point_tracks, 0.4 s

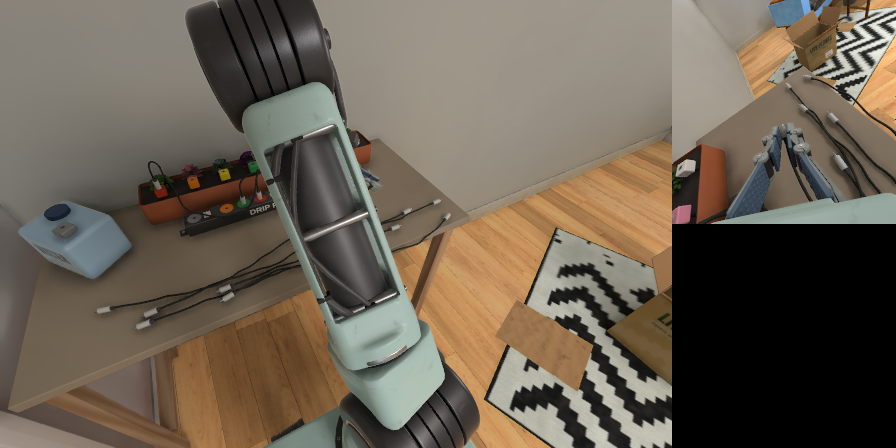R 92 -107 769, 71 25 66, 20 83 -52, 11. Base. Camera 1347, 0 -70 -71
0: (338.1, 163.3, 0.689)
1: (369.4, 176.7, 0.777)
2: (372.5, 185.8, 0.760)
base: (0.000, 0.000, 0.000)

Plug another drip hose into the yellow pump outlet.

0: (335.2, 138.0, 0.641)
1: (365.8, 162.1, 0.729)
2: (365.8, 169.0, 0.721)
